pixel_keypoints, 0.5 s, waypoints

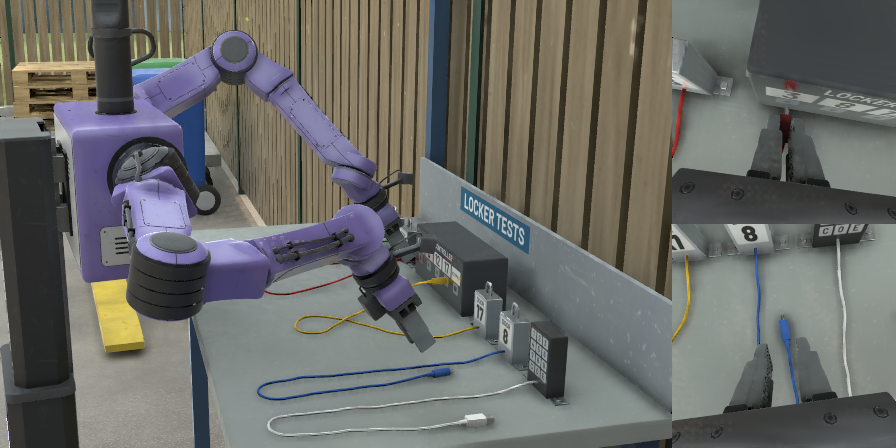R 130 176 1442, 50 76 41, 35 25 -90, 27. L 143 61 1918, 51 79 34, 24 25 -94, 11. Base. Camera 1506, 0 -96 -27

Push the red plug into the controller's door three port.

R545582500 L549474503580544506577539500 B500500500
